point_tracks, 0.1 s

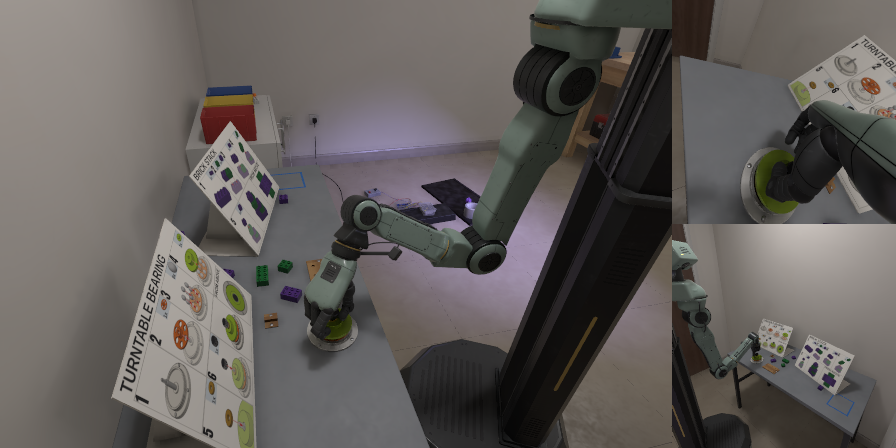R -6 228 849, -1 83 56, -59 45 -67, 22, tips 24 27 129, 23 84 130, 8 52 90, -13 48 80. Base. Camera 716, 0 -83 -56
0: (332.4, 285.6, 0.782)
1: (337.8, 319.4, 0.863)
2: (326.6, 331.1, 0.835)
3: (0.024, 0.027, 0.129)
4: (0.023, 0.084, 0.130)
5: (0.008, 0.052, 0.090)
6: (-0.013, 0.048, 0.080)
base: (0.000, 0.000, 0.000)

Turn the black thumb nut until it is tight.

0: (340.0, 275.7, 0.807)
1: (343.6, 309.4, 0.889)
2: (334.9, 320.6, 0.860)
3: (0.024, 0.030, 0.127)
5: (0.008, 0.052, 0.089)
